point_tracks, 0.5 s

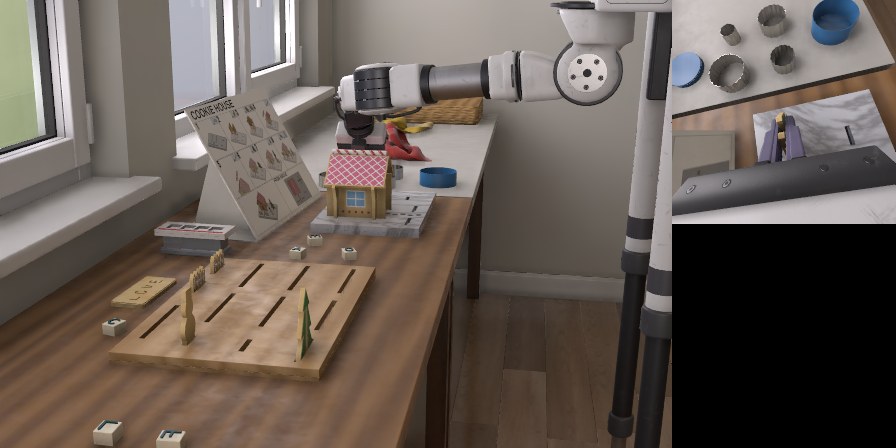R 73 -144 2138, 14 61 78, 98 5 -21, 7. Base. Camera 511, 0 -97 -26
0: (359.3, 127.8, 2.045)
1: (359.9, 162.6, 2.141)
2: (371.0, 162.9, 2.135)
base: (0.000, 0.000, 0.000)

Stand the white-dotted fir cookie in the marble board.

0: (358.9, 132.1, 2.049)
1: (359.3, 166.6, 2.146)
2: (370.7, 166.9, 2.140)
